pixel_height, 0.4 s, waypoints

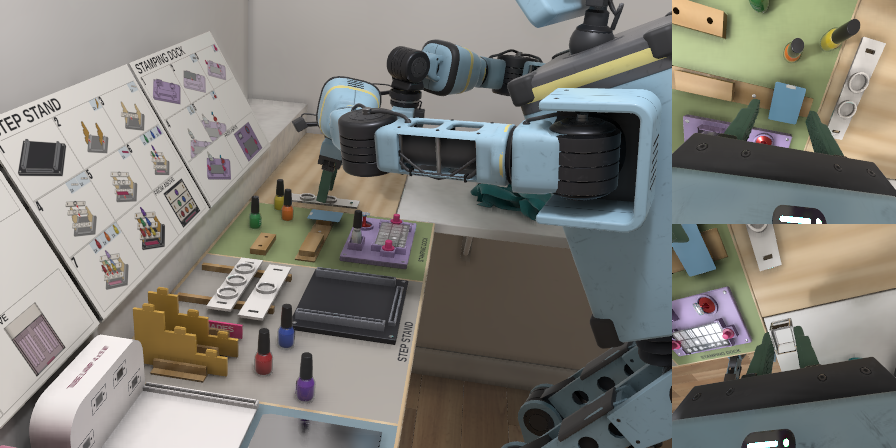R 168 497 1557, 0 100 -1, 18 1 98, 28. L 5 544 1452, -17 98 4, 17 -1 98, 66. Base. Camera 622, 2 39 92, 100 -5 0

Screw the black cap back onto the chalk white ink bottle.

R399157124500500500494 L333178113502439480469 B500500500
